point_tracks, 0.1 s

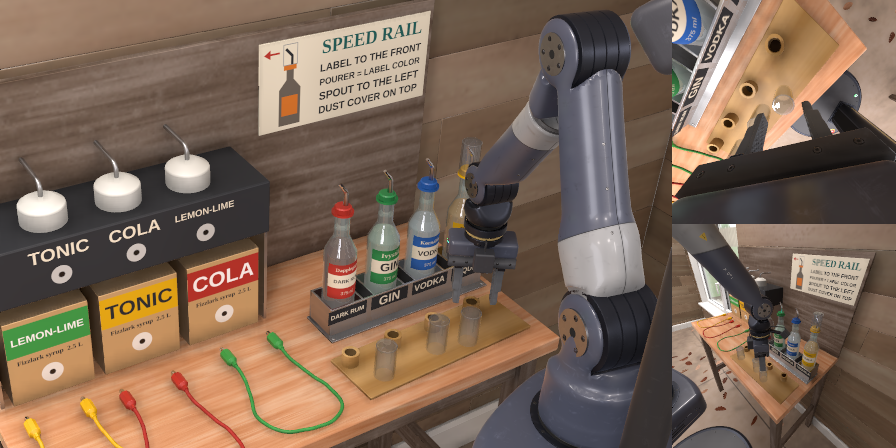R 235 121 1740, -5 84 54, 100 6 0, 52. Base. Camera 1125, 5 -84 -53
0: (482.6, 235.3, 1.675)
1: (452.6, 293.0, 1.740)
2: (494.9, 295.5, 1.740)
base: (0.000, 0.000, 0.000)

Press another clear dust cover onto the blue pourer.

0: (481.6, 242.0, 1.682)
1: (451.6, 299.1, 1.747)
2: (493.7, 301.6, 1.747)
